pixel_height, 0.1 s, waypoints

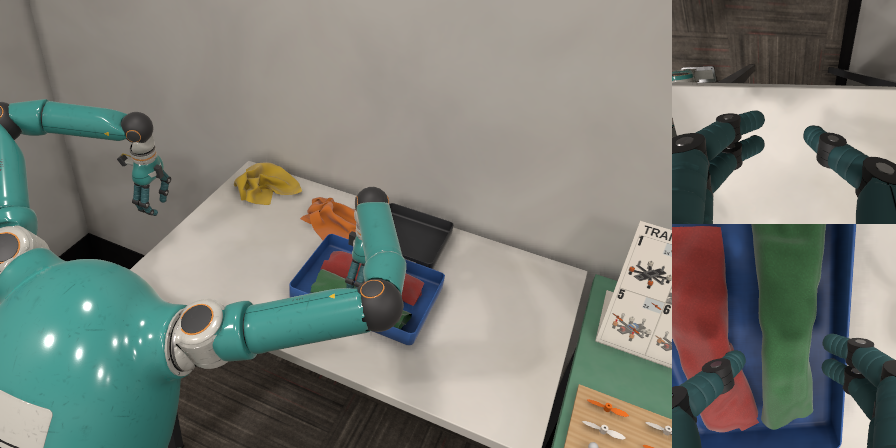R 118 1079 1097, 0 100 -1, -47 0 -88, 64, tips 0 -41 146, 12 40 146, -12 40 146. L -409 1027 1302, 4 100 8, 45 -9 89, 32, tips 0 25 146, 12 -24 147, -12 -24 147. Base. Camera 1163, 3 64 77, 100 -5 0

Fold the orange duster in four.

R363273105501499500499t500500500i500500500m500501500 L155202136500501499501t500500500i500501500m500500501 B500500500
